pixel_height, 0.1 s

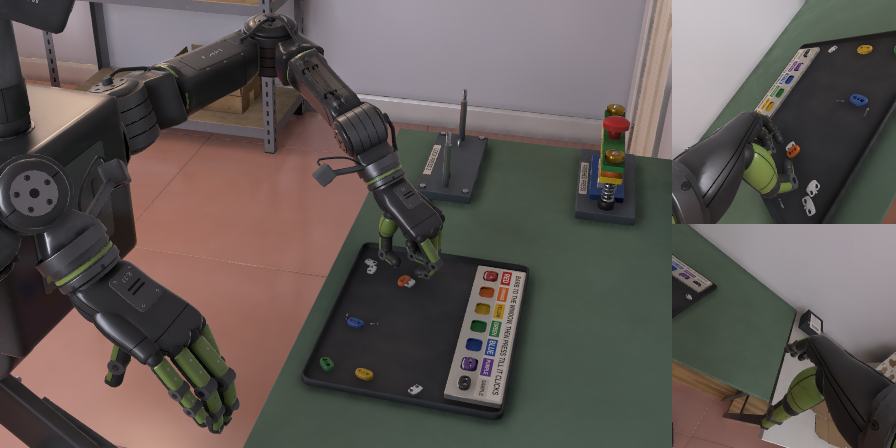R -153 577 658, 0 100 0, 94 0 -33, 96, tips 15 -12 123, 21 106 124, 4 106 125, -13 107 122, -28 104 102. L 109 772 1140, 2 100 -2, -75 3 67, 16, tips 17 -25 106, 17 -69 108, 6 -43 74, -10 -40 66, -22 -39 60. Base. Camera 789, 0 52 86, 100 0 0

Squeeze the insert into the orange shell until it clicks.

R169388212 L407272016500485500501t500501501i500500500m500501499r500500499l500500500 B500500500
